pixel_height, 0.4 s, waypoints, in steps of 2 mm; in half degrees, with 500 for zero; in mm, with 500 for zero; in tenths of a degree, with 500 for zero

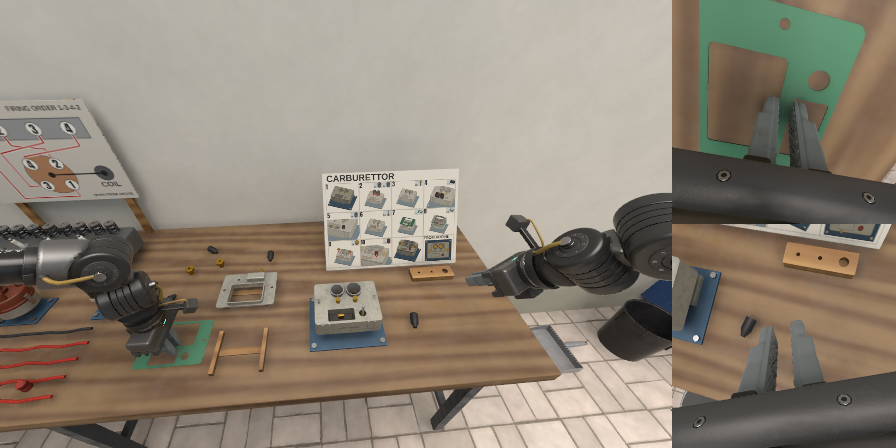R 303 441 352, -28 82 50, 87 0 49, 14. L -393 615 286, 0 100 0, 9 0 -100, 11. Base. Camera 1477, 0 63 77, 100 0 0

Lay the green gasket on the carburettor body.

R475277518500500499500 L169343438500500500489 B500500499
